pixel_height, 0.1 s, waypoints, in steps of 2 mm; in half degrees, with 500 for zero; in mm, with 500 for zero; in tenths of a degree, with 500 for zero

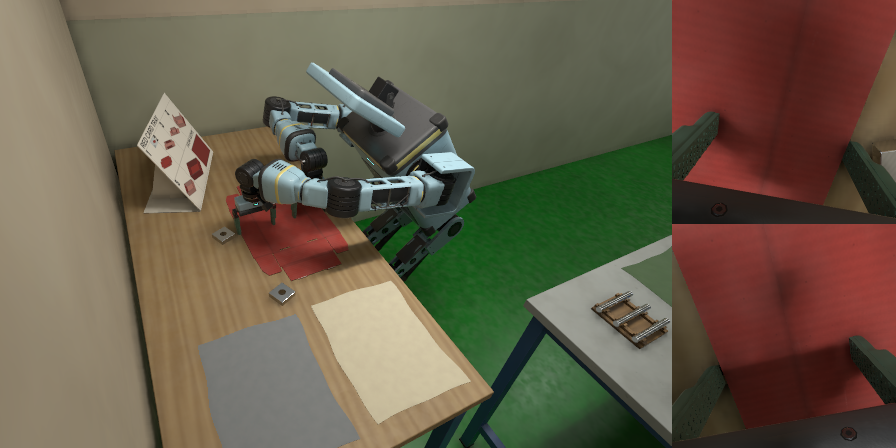R -40 872 1139, -4 100 -2, -88 -5 -47, 110. L -216 872 1040, 2 100 0, -88 2 -47, 109. Base. Camera 1688, 4 63 77, 100 -6 0

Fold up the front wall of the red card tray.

R307210407500500500500 L256226405501501499501 B500499500
